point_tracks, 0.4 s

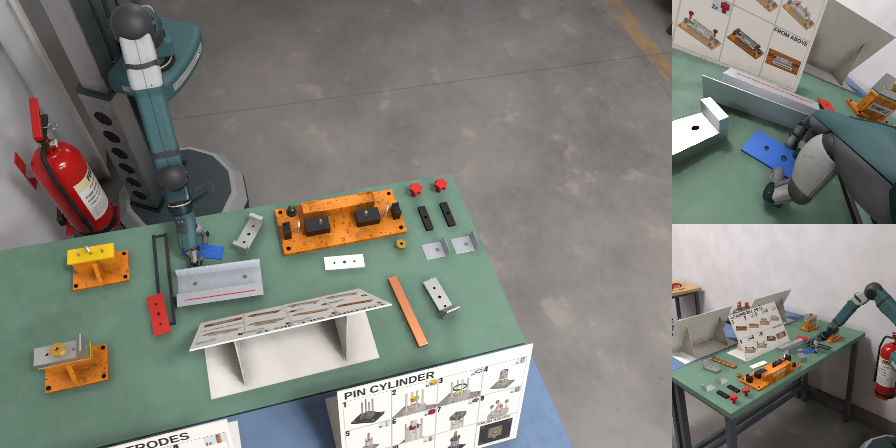R -364 78 1393, 23 52 82, -8 86 -51, 22, tips 17 21 106, 17 71 107, 6 44 73. Base. Camera 1259, 7 -51 -86
0: (182.4, 229.5, 1.294)
1: (205.0, 244.8, 1.403)
2: (201.8, 258.1, 1.382)
3: (0.017, 0.021, 0.106)
4: (0.017, 0.071, 0.107)
5: (0.006, 0.044, 0.073)
base: (0.000, 0.000, 0.000)

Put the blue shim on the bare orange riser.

0: (181.9, 228.4, 1.289)
1: (204.1, 246.2, 1.394)
2: (202.0, 254.8, 1.381)
3: (0.017, 0.026, 0.105)
4: (0.018, 0.064, 0.106)
5: (0.006, 0.044, 0.069)
